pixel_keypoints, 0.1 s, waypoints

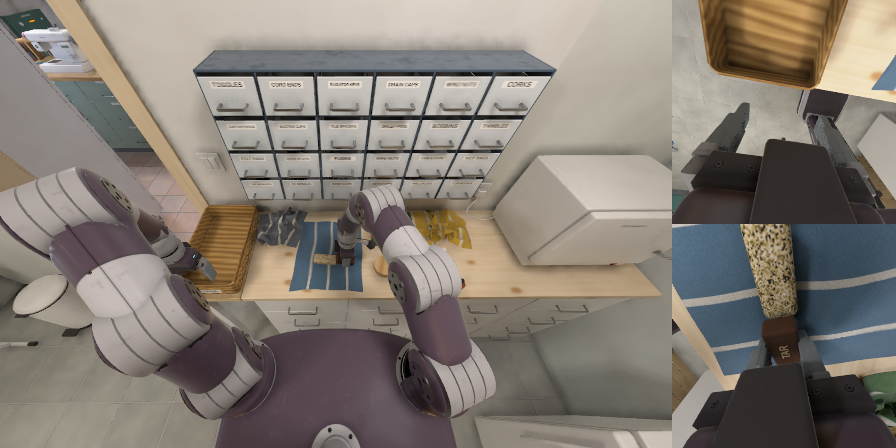R 39 142 912, -1 62 79, 1 -79 62, 40. L -432 156 688, 0 62 78, 100 0 0, 94. Base. Head 0 52. Camera 831, 0 -62 -78

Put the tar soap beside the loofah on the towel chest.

R510524490509557494509542487 L338543502378573502341573501 E501500
